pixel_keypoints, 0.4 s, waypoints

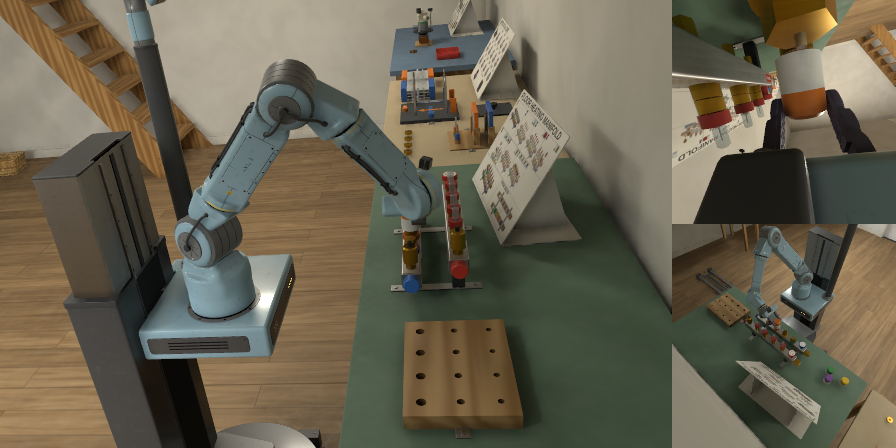R 188 -32 1433, 15 13 98, -99 4 14, 40. Base. Camera 1591, -11 -89 -44

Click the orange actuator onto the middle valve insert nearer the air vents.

R579468501591481502570482501 B500500500
